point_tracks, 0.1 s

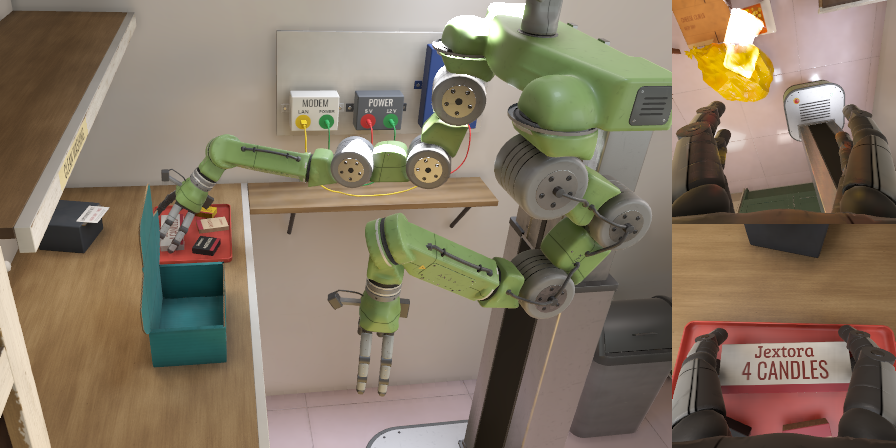R -423 11 1587, -64 72 27, -21 -50 84, 124, tips 18 -71 147, 18 69 147, -18 85 140, -18 -84 141. L 64 240 1161, -10 85 52, 4 -52 85, 126, tips 18 74 147, 18 -74 147, -18 -74 147, -18 74 147. Base. Camera 851, 5 -86 -50
0: (191.6, 191.9, 1.555)
1: (163.0, 242.9, 1.526)
2: (164.0, 213.3, 1.648)
3: (0.018, -0.071, 0.147)
4: (0.018, 0.069, 0.147)
5: (-0.018, 0.085, 0.140)
6: (-0.018, -0.084, 0.141)
10: (379.3, 304.1, 1.099)
11: (370.4, 329.4, 1.224)
12: (370.8, 385.9, 1.099)
13: (0.018, 0.074, 0.147)
14: (0.018, -0.074, 0.147)
15: (-0.018, -0.074, 0.147)
16: (-0.018, 0.074, 0.147)
base: (0.000, 0.000, 0.000)

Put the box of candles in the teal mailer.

0: (191.7, 191.9, 1.556)
1: (163.1, 242.0, 1.530)
2: (164.0, 214.1, 1.645)
3: (0.018, -0.067, 0.147)
4: (0.018, 0.065, 0.146)
6: (-0.018, -0.084, 0.140)
10: (379.2, 304.1, 1.099)
11: (370.3, 329.4, 1.223)
12: (370.8, 385.8, 1.099)
